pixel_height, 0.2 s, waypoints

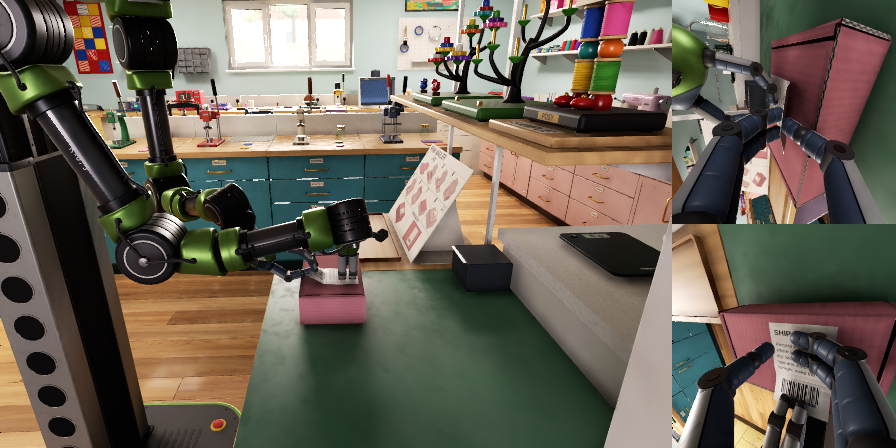R 19 425 849, 0 90 44, 1 44 -90, 17, tips 0 -19 145, 12 15 146, -12 15 145. L -65 425 841, 91 41 1, -41 91 -1, 0, tips 0 5 144, 12 -8 147, -12 -8 146. Base. Camera 514, -1 35 94, 100 1 0

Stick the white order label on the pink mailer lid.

R337270078500501500505t500500500i500505502m500505501 L309268087500500500500t500494497i500509497m500507497 B500500500
